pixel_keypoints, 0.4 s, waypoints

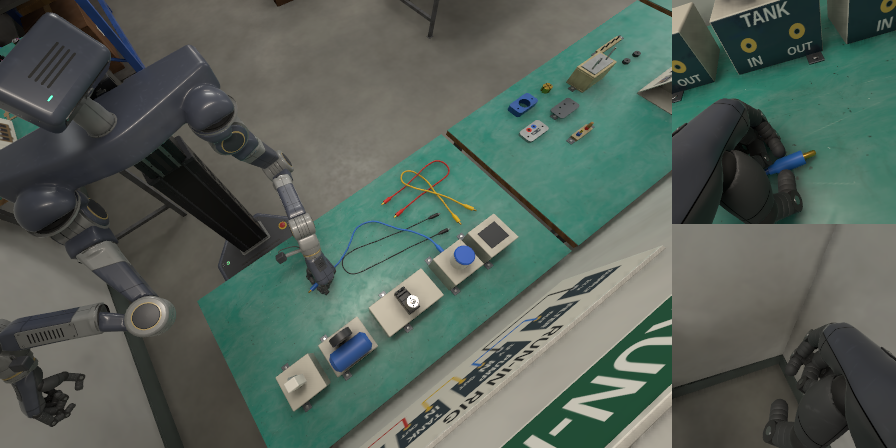R -633 426 744, 47 39 79, -15 92 -36, 15, tips 17 26 107, 17 68 108, 6 43 75, -10 41 66, -21 39 60. L -67 211 1015, -16 60 78, -70 -63 34, 6, tips 17 -31 106, 18 -61 108, 6 -43 74, -10 -41 66, -21 -39 60. Base. Camera 1004, -11 -38 -92

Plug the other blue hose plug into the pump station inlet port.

R182761500247746498243765502t500500500i499500500m499500499r500500500l500500500 L484566502478590500481594503t500495500i500505500m500500500r500500500l499499500 B500500500
